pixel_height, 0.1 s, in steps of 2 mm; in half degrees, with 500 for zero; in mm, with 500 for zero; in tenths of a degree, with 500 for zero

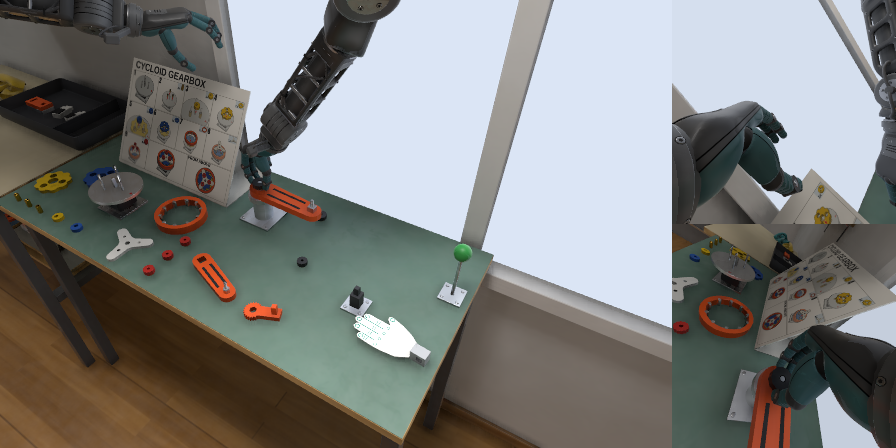R -185 645 896, 0 100 0, -66 1 75, 30, tips 14 24 124, 25 69 125, 6 69 125, -10 40 61. L -295 383 1017, 51 84 20, -77 55 -31, 65, tips 15 -7 125, 21 -86 126, 4 -87 125, -12 -88 122. Base. Camera 1555, 0 66 75, 100 0 0

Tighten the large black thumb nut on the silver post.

R258180455500551500485t502516496i498492498m500493497r500500499 L203053586500500500501t500499500i500500499m500500500r500500500 B500500500
